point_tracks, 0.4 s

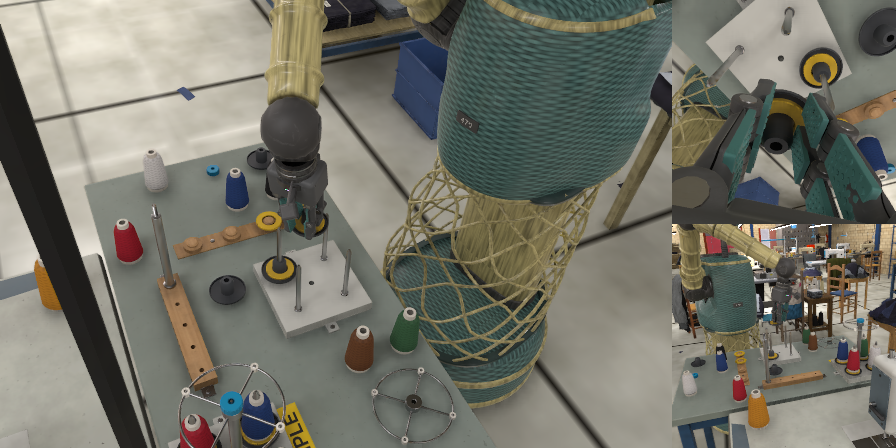R -55 -9 1082, 3 55 84, -91 -34 26, 26. Base. Camera 980, 6 -70 -71
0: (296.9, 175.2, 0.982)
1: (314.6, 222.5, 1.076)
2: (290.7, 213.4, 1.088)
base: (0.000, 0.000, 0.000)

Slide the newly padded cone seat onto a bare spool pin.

0: (303.5, 181.5, 0.975)
1: (320.1, 228.4, 1.070)
2: (297.9, 220.0, 1.081)
